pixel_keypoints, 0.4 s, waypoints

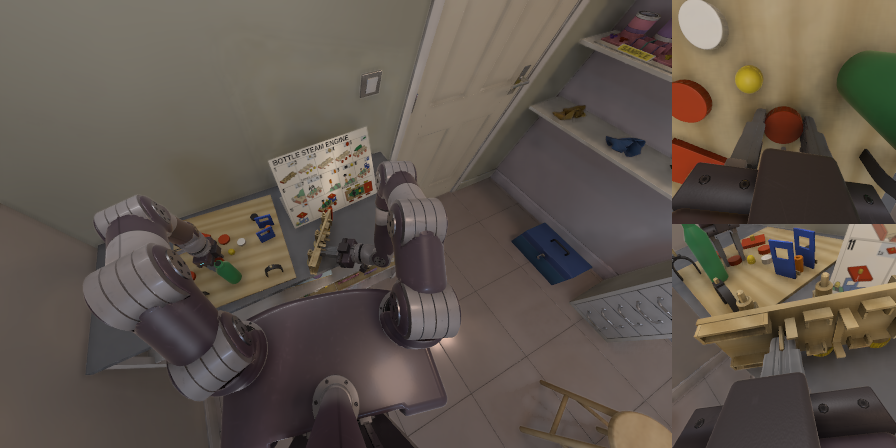R -43 104 840, -87 1 49, 27 -82 50, 4. L -455 149 863, 1 52 85, 15 84 -52, 43. Base. Camera 836, 0 -52 -85

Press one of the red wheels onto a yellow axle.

R517542500487542503489538496 L357512389374546404377527401 B500500500
